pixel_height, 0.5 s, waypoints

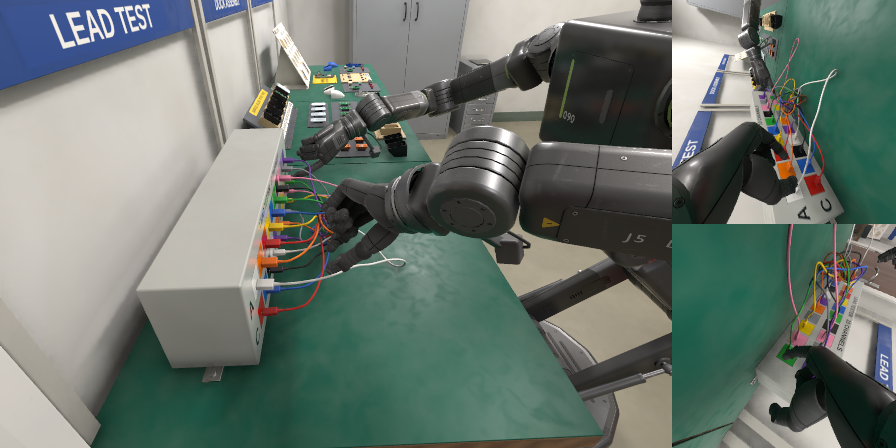R -104 366 840, -91 33 26, -21 18 -96, 39, tips 15 21 124, 29 109 122, 6 40 64, -10 37 59, -22 37 55. L -7 292 358, -67 74 -2, 3 0 -100, 14, tips 15 -26 124, 15 -68 125, 6 -44 74, -10 -40 66, -21 -39 60. Base. Camera 431, -1 56 83, 100 2 0

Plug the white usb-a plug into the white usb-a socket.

R307155071500500500501t500501500i500501500m500500500r500500500l501500500 L334253139500500500501t500500500i500500500m500500499r500500500l500500500
